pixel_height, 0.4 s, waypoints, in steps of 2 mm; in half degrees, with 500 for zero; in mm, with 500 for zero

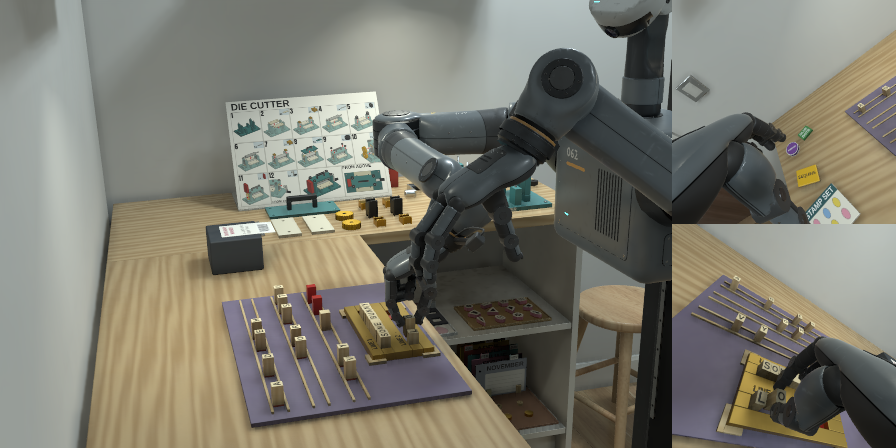R 99 569 1249, -1 100 -2, -100 -1 8, 4, tips 16 32 124, 25 60 125, 6 44 67, -13 41 60. L 140 339 901, 0 100 0, 97 0 26, 96, tips 17 13 122, 29 -106 123, 6 -107 125, -18 -107 121. Camera 1449, -1 31 95, 100 4 0

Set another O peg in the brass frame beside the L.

R409325432500500500498t501500500m500500500r500500500 L467257555
